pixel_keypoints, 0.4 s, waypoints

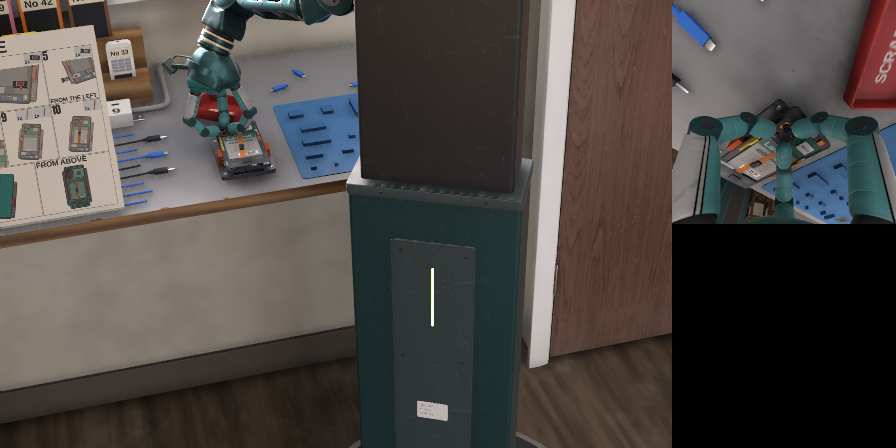R -198 -164 1990, 12 85 52, 83 -37 42, 21, tips 0 -19 136, 16 10 136, -16 9 136. Base. Camera 979, -5 -83 -55

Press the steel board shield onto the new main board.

R393259496399355499410350494t500507496i493495495m507496495 B500500500
